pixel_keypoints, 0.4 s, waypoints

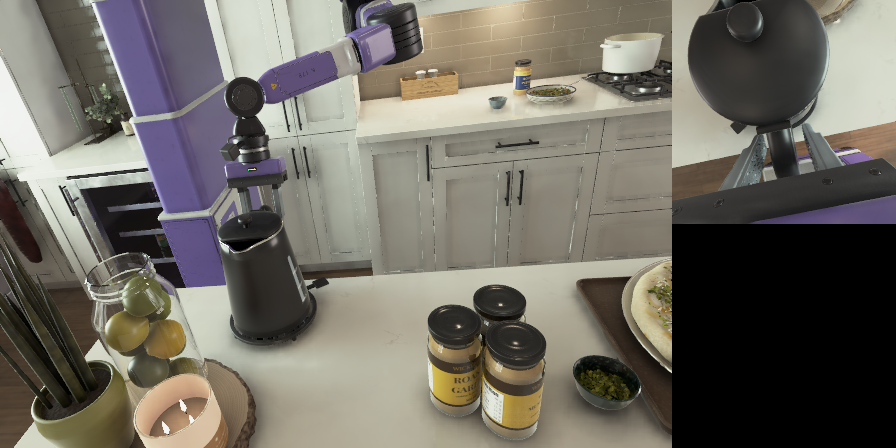R -143 12 877, 12 95 27, -99 8 13, 50. Camera 571, -14 -87 -48

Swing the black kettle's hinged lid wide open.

R411357464439446465406451466
